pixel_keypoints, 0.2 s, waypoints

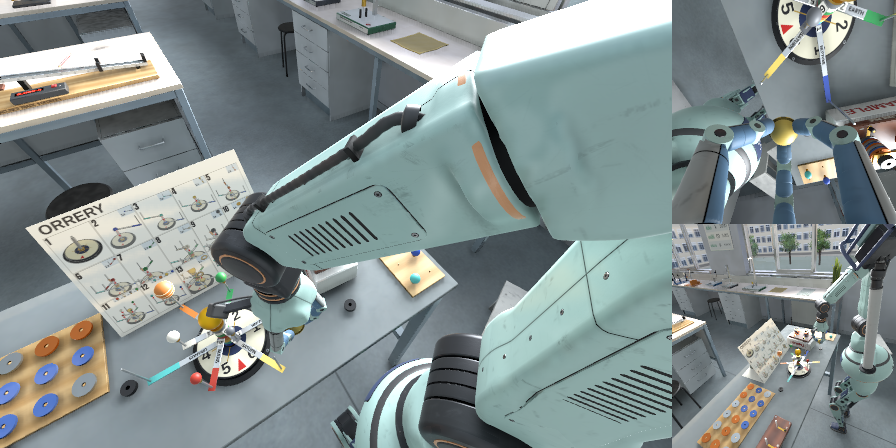R -74 169 491, 1 61 79, 25 -77 59, 24, tips 0 -21 145, 17 10 145, -17 10 145. Base. Camera 1541, 0 -63 -78

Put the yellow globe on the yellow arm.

R412650433426700453434673438t500502499i497498498m504497498 B500500500
